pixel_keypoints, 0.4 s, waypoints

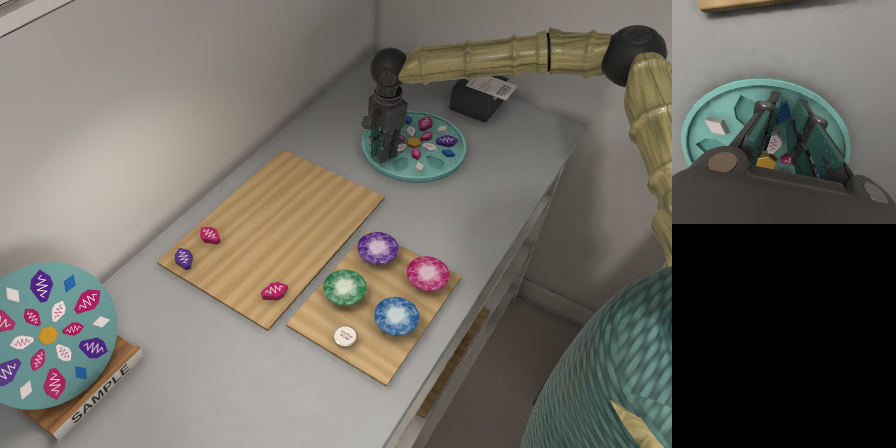R 118 -181 1508, 0 68 73, -56 -60 57, 19. Base. Camera 1823, 0 -68 -74

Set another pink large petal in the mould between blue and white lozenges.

R545313462548383464537369465 B500500500
